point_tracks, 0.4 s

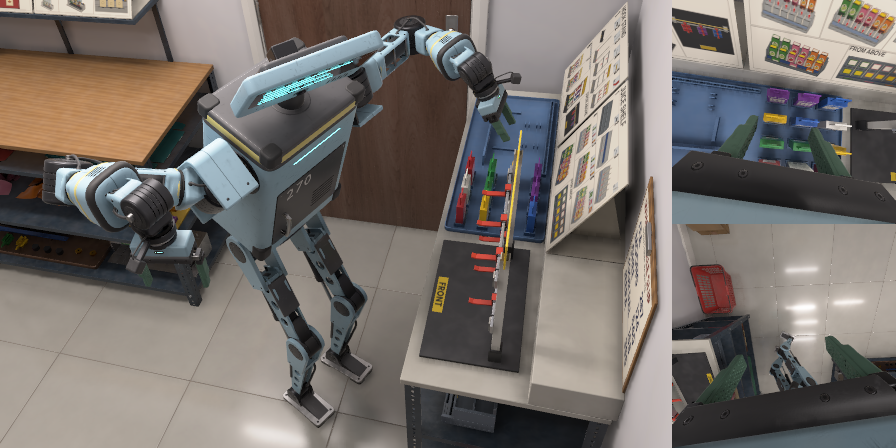R -319 112 1377, 9 71 70, -99 -1 14, 110. L 486 -269 1944, 55 71 45, -36 68 -63, 70. Base. Camera 1448, -10 -71 -70
0: (159.6, 237.1, 1.293)
1: (207.1, 279.3, 1.368)
2: (144.8, 278.2, 1.386)
10: (488.2, 94.1, 1.890)
11: (503.8, 137.4, 1.915)
12: (510.3, 118.3, 1.972)
base: (0.000, 0.000, 0.000)

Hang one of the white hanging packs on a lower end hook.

0: (159.3, 236.9, 1.293)
1: (206.8, 279.1, 1.368)
2: (144.5, 277.9, 1.386)
10: (489.2, 91.5, 1.918)
11: (504.8, 134.1, 1.942)
12: (511.6, 115.4, 1.999)
